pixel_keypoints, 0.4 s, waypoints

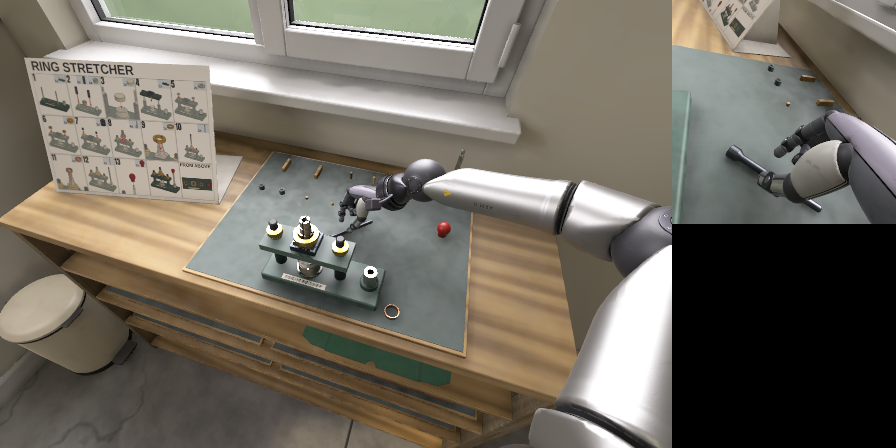R 22 -3 657, -38 75 54, -47 -66 58, 11, tips 13 23 105, 13 56 106, 6 36 63, -9 34 56. Base. Head -12 49. Camera 1337, 0 -66 -75

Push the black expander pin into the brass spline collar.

R534438528512512528506501522t500500500i500500500m500500500r500500500 B500500500
